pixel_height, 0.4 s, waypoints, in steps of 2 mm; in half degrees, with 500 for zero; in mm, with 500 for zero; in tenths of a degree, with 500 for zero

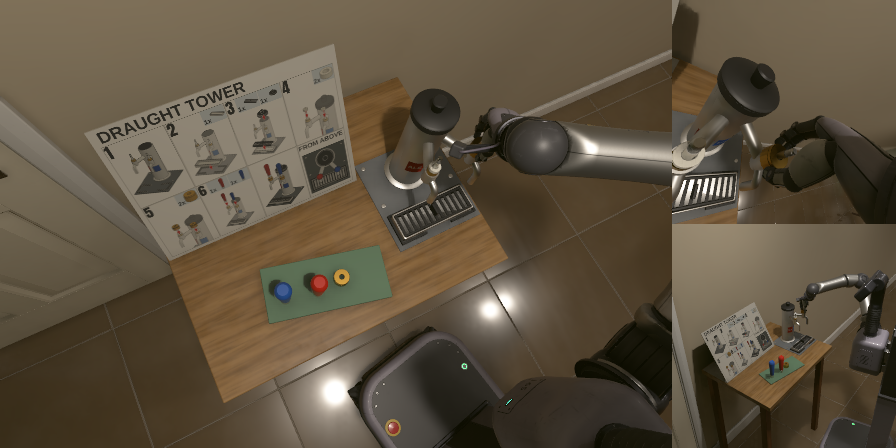R 290 642 354, 0 100 -1, 23 1 97, 29, tips 12 18 104, 20 60 105, 5 60 105, -8 34 50. Base. Camera 1668, 6 95 31, 100 -7 0

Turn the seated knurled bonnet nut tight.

R480144514501388500510t500495500i500505500m500505500r500500504 B500500500
